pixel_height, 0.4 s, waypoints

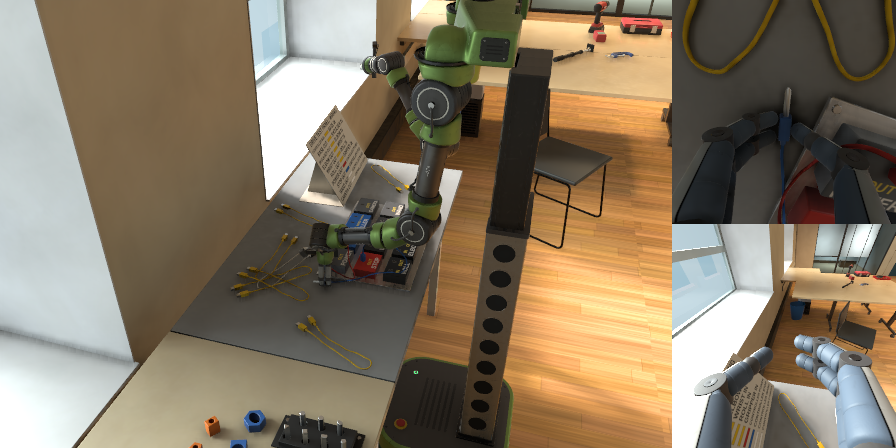R 143 804 2348, 15 35 93, 99 -9 -12, 24, tips 0 -21 145, 12 20 147, -12 20 147. L -57 1303 1652, 0 100 0, 8 0 100, 15, tips 0 16 145, 12 -15 146, -12 -15 146. Base. Camera 1313, -1 55 84, 100 2 0

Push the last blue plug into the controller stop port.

R376065509500500500501t500500500i500500499m500500500 L325279010500500500485t500489496i500510497m500509498 B500500500
